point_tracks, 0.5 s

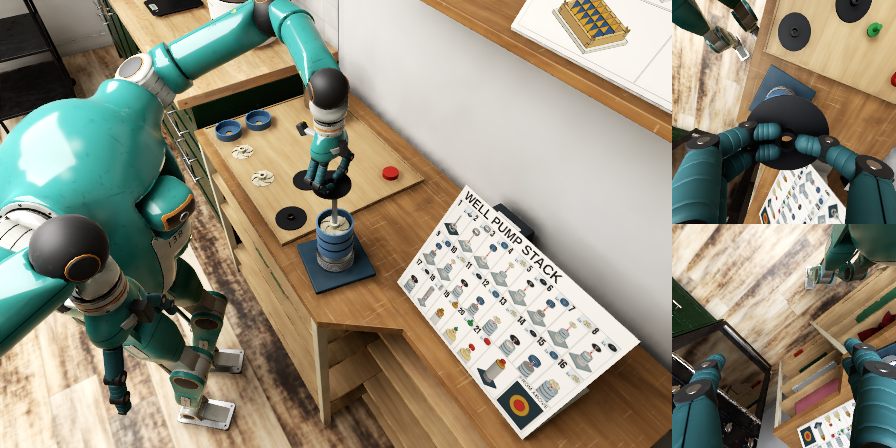R -273 182 635, 1 66 75, 10 -74 66, 126, tips 0 -75 146, 12 74 147, -12 74 147. L -11 -86 969, 1 66 75, 66 -56 49, 13, tips 0 19 130, 12 -11 131, -12 -10 131. Base. Camera 1730, -1 -66 -75
0: (111.7, 306.3, 0.545)
1: (122.1, 402.2, 0.586)
2: (162.2, 306.1, 0.683)
3: (0.000, -0.075, 0.146)
4: (0.012, 0.074, 0.147)
5: (-0.012, 0.074, 0.147)
10: (328.7, 139.2, 0.879)
11: (334.7, 179.7, 0.977)
12: (324.6, 187.6, 0.961)
13: (0.000, 0.019, 0.130)
14: (0.012, -0.011, 0.131)
15: (-0.012, -0.010, 0.131)
base: (0.000, 0.000, 0.000)

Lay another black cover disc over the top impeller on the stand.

0: (111.4, 305.9, 0.545)
1: (121.9, 401.8, 0.587)
2: (162.0, 305.7, 0.683)
10: (331.6, 144.9, 0.869)
11: (335.8, 186.8, 0.964)
12: (329.6, 191.7, 0.954)
13: (0.000, 0.016, 0.128)
14: (0.012, -0.007, 0.129)
15: (-0.012, -0.006, 0.129)
